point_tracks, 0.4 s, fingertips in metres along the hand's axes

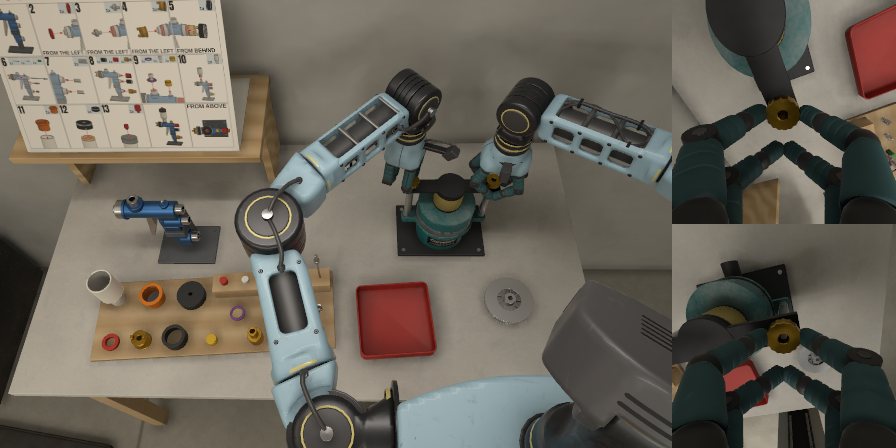R 298 -69 974, 5 49 87, 97 17 -15, 22, tips 19 -19 131, 19 19 131, -19 5 126, -19 -6 127. L 129 -90 994, 4 49 87, -37 82 -44, 24, tips 18 19 131, 19 -21 131, -19 -7 128, -19 6 127. Base. Camera 1032, -4 -49 -87
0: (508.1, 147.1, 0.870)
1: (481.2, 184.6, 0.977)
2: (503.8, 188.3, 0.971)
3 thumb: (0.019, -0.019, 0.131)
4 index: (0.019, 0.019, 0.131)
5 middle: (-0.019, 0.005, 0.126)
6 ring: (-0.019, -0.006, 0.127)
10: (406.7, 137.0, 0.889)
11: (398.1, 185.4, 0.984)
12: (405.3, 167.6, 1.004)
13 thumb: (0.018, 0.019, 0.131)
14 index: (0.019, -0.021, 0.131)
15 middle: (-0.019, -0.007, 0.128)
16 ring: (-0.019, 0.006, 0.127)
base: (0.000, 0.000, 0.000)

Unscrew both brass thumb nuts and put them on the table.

0: (518.9, 143.7, 0.872)
1: (498.4, 187.9, 0.971)
2: (505.7, 178.4, 0.981)
3 thumb: (0.019, 0.001, 0.122)
4 index: (0.019, -0.010, 0.117)
5 middle: (-0.019, -0.011, 0.117)
6 ring: (-0.019, 0.010, 0.117)
10: (410.2, 145.4, 0.880)
11: (410.2, 189.1, 0.978)
12: (399.1, 179.9, 0.990)
13 thumb: (0.019, 0.004, 0.126)
14 index: (0.019, 0.000, 0.123)
15 middle: (-0.019, 0.001, 0.124)
16 ring: (-0.019, -0.002, 0.123)
